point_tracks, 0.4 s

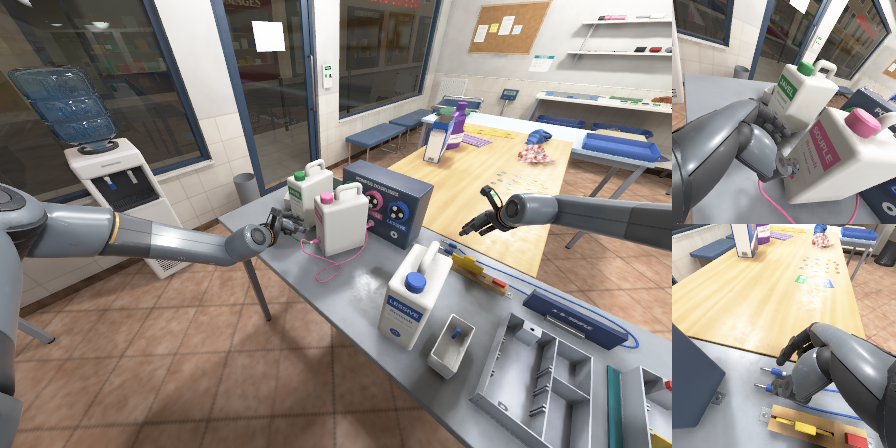R 425 22 732, -45 51 73, 72 -27 63, 11, tips 17 26 123, 25 64 124, 6 44 74, -13 40 66. L -108 4 720, 75 13 64, 52 48 -71, 34, tips 18 -21 124, 26 -72 124, 6 -72 124, -13 -40 66. Base. Camera 1476, 0 -77 -63
0: (501.6, 209.3, 0.644)
1: (463.3, 231.0, 0.722)
2: (466.7, 228.2, 0.742)
3: (0.017, 0.026, 0.123)
4: (0.025, 0.064, 0.124)
5: (0.006, 0.044, 0.074)
6: (-0.013, 0.040, 0.066)
10: (265.7, 218.8, 0.642)
11: (304.9, 228.4, 0.700)
12: (298.0, 220.3, 0.739)
13: (0.018, -0.021, 0.124)
14: (0.026, -0.072, 0.124)
15: (0.006, -0.072, 0.124)
16: (-0.013, -0.040, 0.066)
base: (0.000, 0.000, 0.000)

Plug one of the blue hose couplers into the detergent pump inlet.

0: (502.3, 226.3, 0.666)
1: (463.5, 243.6, 0.746)
2: (467.2, 240.7, 0.766)
4: (0.026, 0.067, 0.125)
5: (0.006, 0.044, 0.075)
6: (-0.013, 0.040, 0.067)
10: (265.6, 218.9, 0.643)
11: (304.8, 228.5, 0.701)
12: (297.8, 220.3, 0.739)
14: (0.026, -0.073, 0.124)
16: (-0.013, -0.040, 0.067)
